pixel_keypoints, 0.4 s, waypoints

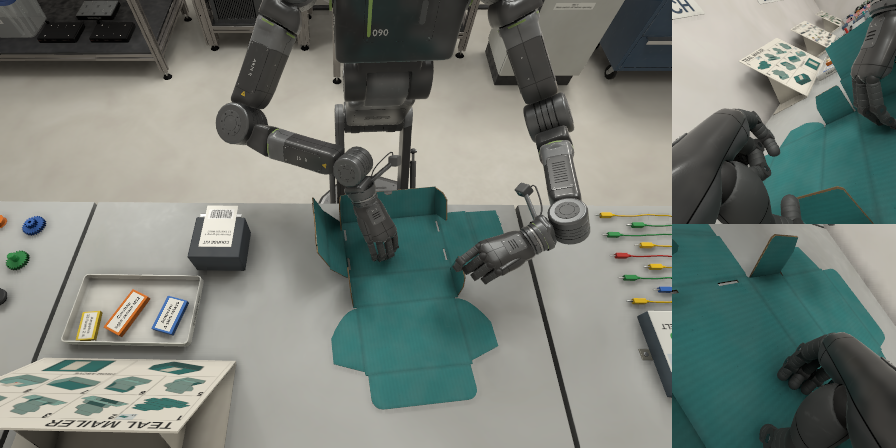R 110 44 988, 2 51 86, 53 72 -44, 46, tips 15 17 124, 20 79 125, 3 77 125, -12 78 122, -27 81 109. L 277 99 858, -47 58 67, 81 -3 59, 26, tips 16 -19 107, 16 -75 107, 6 -43 74, -10 -41 66, -22 -39 59. Base. Camera 1740, -2 -51 -86

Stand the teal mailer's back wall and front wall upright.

R546490510533510511551543508t499497500i500501501m501502501r500500500l500500500 L682523479634543490627556490t500500500i500500500m500500500r500500499l500500500 B500500500
